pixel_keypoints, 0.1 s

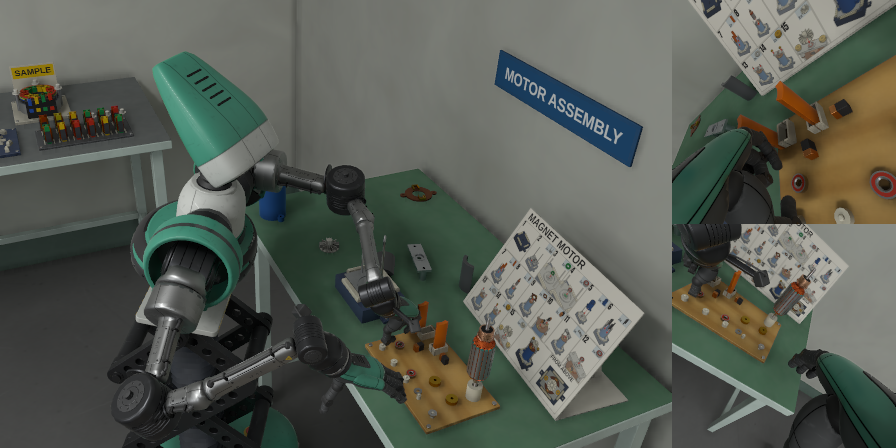R 45 327 1329, -2 84 55, 94 -17 31, 96, tips 16 -23 118, 21 116 118, 4 117 119, -12 117 116, -28 113 96. L 145 265 1674, -14 77 62, -74 34 -58, 19, tips 17 -23 106, 17 -70 108, 6 -44 74, -10 -41 66, -22 -39 59. Base. Camera 1161, 3 -84 -54

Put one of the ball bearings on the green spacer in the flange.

R526689500t500500500i500500500m500500500r500500500l500501499 L571616502555676500568663503t500500500i500500500m500500500r500500500l501500499 B500500500
